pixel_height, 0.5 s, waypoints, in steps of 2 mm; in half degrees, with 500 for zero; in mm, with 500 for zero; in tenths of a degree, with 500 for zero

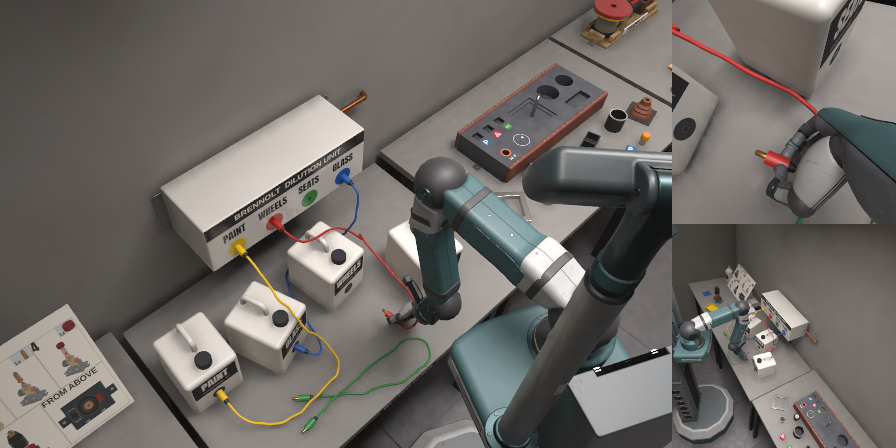R 145 1425 787, -75 66 -5, 51 63 58, 3, tips 18 34 107, 18 59 109, 7 45 62. Base. Camera 1469, 0 79 61, 100 0 0

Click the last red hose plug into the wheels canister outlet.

R371306021500500500497t503522486i505477484m500499500 B500500500
